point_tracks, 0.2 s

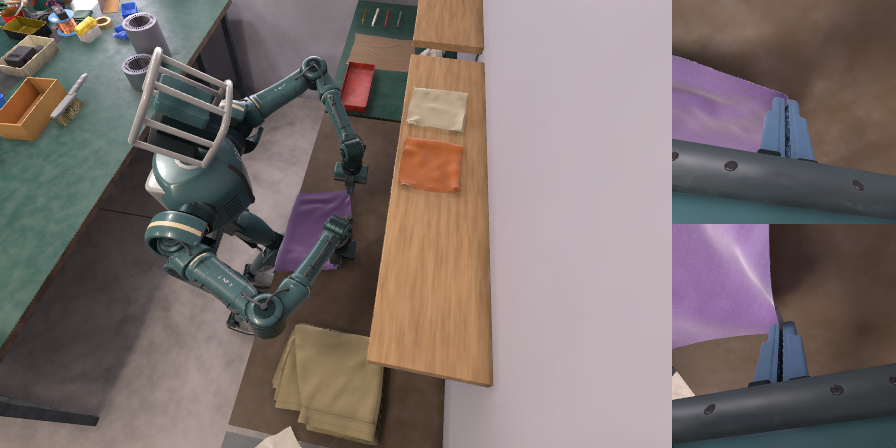R 3 123 1181, -1 53 85, 99 14 -8, 2. L 52 -122 1331, 0 53 85, 99 15 -9, 2. Base. Camera 1929, 0 -53 -85
0: (336.3, 243.5, 1.079)
1: (332.6, 260.9, 1.182)
2: (339.4, 262.0, 1.181)
10: (350.5, 167.5, 1.229)
11: (352.3, 189.7, 1.330)
12: (346.3, 188.8, 1.332)
base: (0.000, 0.000, 0.000)

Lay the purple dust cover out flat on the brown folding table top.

0: (344.3, 247.0, 1.088)
1: (339.7, 264.0, 1.191)
2: (347.1, 265.1, 1.189)
10: (357.4, 170.9, 1.237)
11: (359.0, 192.7, 1.338)
12: (352.5, 191.8, 1.340)
